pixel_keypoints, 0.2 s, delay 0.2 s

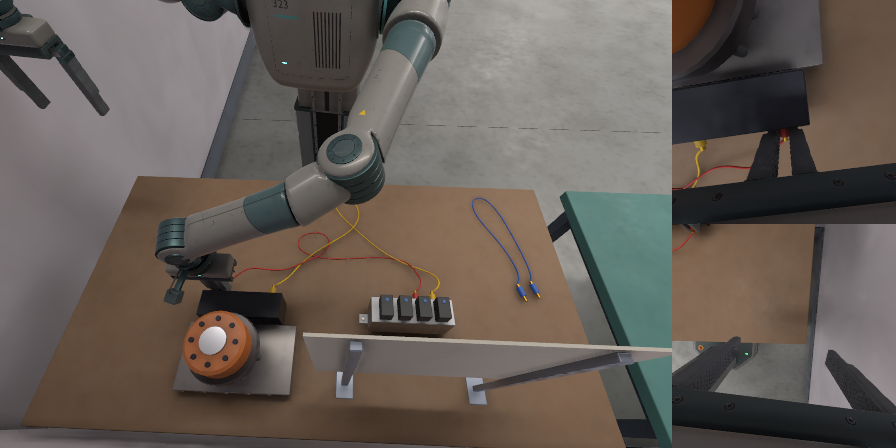R -563 -255 676, 0 52 85, -99 -14 8, 128. L -285 162 798, 0 51 86, -100 -4 2, 14. Base. Camera 817, 1 -52 -85

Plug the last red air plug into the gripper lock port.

R190238499 L370567501383594499390595499 B500500500
